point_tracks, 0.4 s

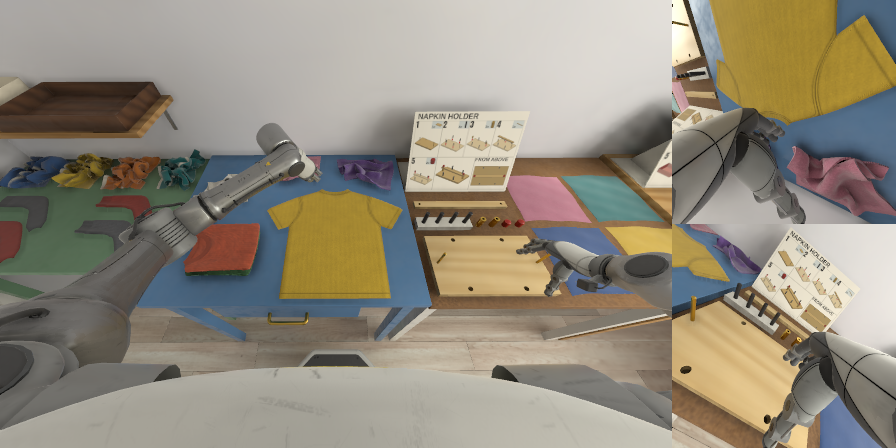R 551 129 621, 0 59 81, 0 -81 59, 104, tips 9 -10 133, 25 112 135, 7 113 135, -11 113 131. L -130 -208 819, -18 -34 92, -72 -59 -36, 104, tips 9 10 133, 25 -112 135, 6 -113 135, -11 -113 131. Base. Head 0 54. Camera 1450, 0 -58 -81
0: (570.7, 247.9, 0.524)
1: (546.0, 291.5, 0.585)
2: (522.7, 249.8, 0.657)
3: (0.009, -0.010, 0.133)
4: (0.025, 0.112, 0.135)
5: (0.007, 0.113, 0.135)
6: (-0.011, 0.113, 0.131)
10: (300.7, 170.2, 0.709)
11: (285.9, 154.3, 0.797)
12: (312.3, 177.4, 0.842)
13: (0.009, 0.010, 0.133)
14: (0.025, -0.112, 0.135)
15: (0.006, -0.113, 0.135)
16: (-0.011, -0.113, 0.131)
base: (0.000, 0.000, 0.000)
head: (0.001, 0.943)

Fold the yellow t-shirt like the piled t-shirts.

0: (570.6, 248.0, 0.524)
1: (546.0, 291.6, 0.585)
2: (522.7, 249.9, 0.657)
10: (280.1, 168.4, 0.691)
11: (265.1, 177.3, 0.800)
12: (298.5, 188.6, 0.814)
